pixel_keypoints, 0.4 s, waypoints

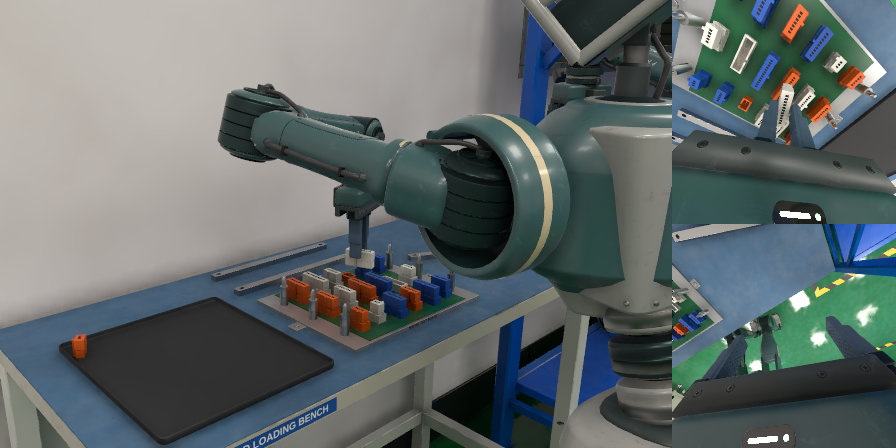R 474 -154 1264, 0 96 29, 90 -12 41, 110. L 41 46 1160, -1 96 28, -41 25 -87, 17. Base. Camera 483, 1 -96 -29

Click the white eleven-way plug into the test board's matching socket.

R744290501712386500761379500 L556443545550537553558533536 B500500500
